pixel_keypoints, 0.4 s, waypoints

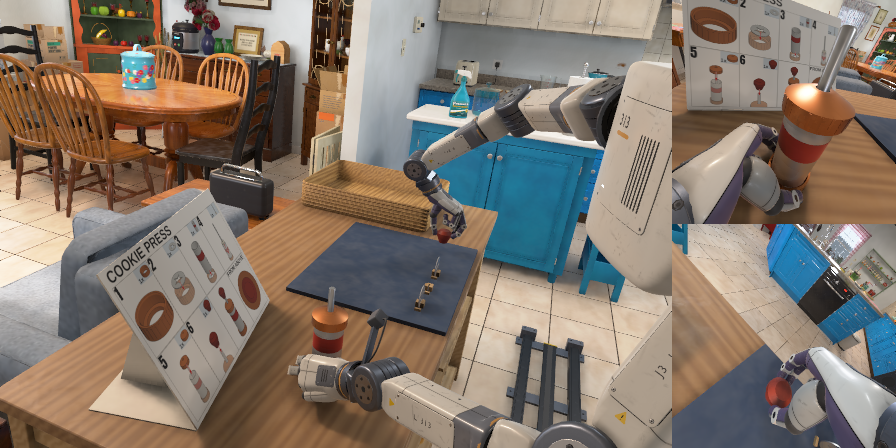R 318 24 1526, -9 92 38, 99 14 -10, 37, tips 15 21 124, 24 74 125, 6 72 125, -10 40 60, -21 40 54. L -21 281 987, 5 34 94, 99 13 -10, 58, tips 15 -10 124, 24 -84 125, 6 -84 125, -11 -43 56, -22 -42 51. Base. Camera 656, 8 -92 -38

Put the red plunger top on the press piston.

R610430441595490443610494441t502517497i499491499m500492498r500501497l500501497 L483711500504723501472715500t503469494i498516498m500514497r500500500l501501501 B500500500
